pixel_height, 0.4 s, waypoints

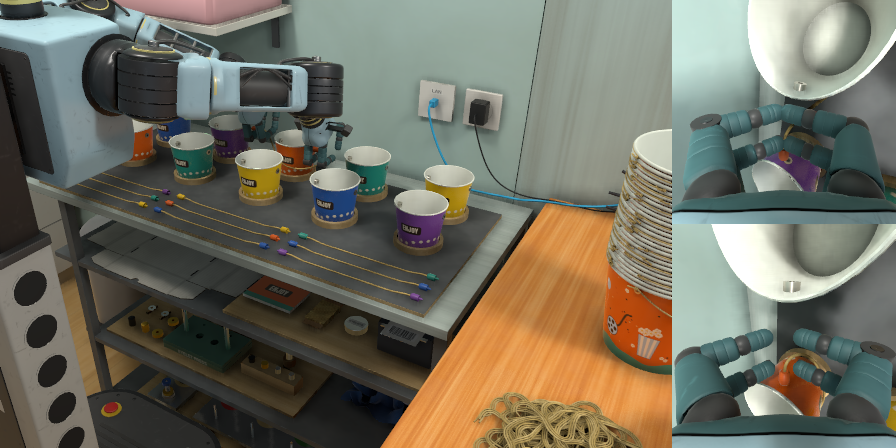R -8 631 1439, 28 85 44, -39 52 -76, 17, tips 19 -17 109, 19 16 109, -19 17 109, -19 -17 109. L -160 609 1527, 33 82 46, -33 56 -76, 0, tips 19 4 110, 19 -8 111, -19 -7 110, -19 7 110. Base. Camera 707, 0 50 87, 100 -1 0

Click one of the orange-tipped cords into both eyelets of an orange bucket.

R327155074502502506502t500500500i500501500m500501500r500500500 L266124116480456469500t500497498i500507496m500506496r500494496 B500500500
